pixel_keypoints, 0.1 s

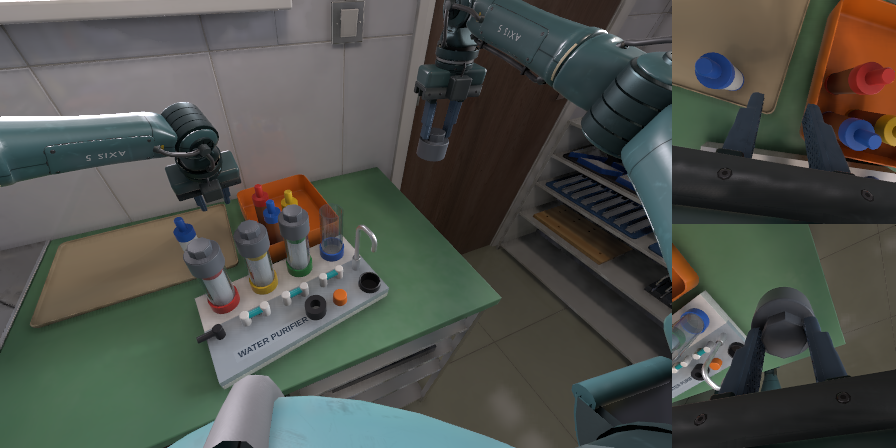R 207 -192 588, -1 73 68, 98 -13 15, 36. L -253 -48 593, -21 41 89, 87 -35 36, 36. Base. Camera 1360, 0 -73 -68

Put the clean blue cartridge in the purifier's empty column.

R615264499588361500609359498 L337424475368467480339481478 B500500500
